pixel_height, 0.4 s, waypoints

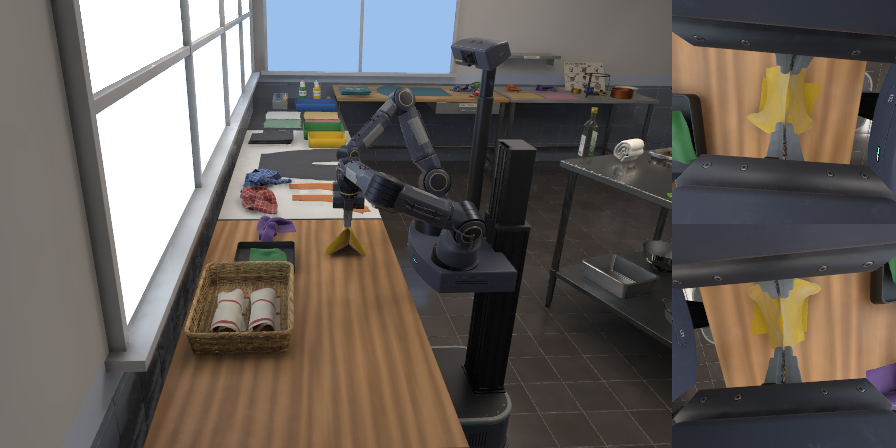R 58 781 1946, 1 99 -14, -100 0 -2, 2. L 59 782 1858, -1 99 14, 100 0 1, 2. Base. Camera 905, 1 39 92, 100 -2 0

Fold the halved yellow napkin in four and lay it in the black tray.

R346206151500499500501 L347215149501500500501
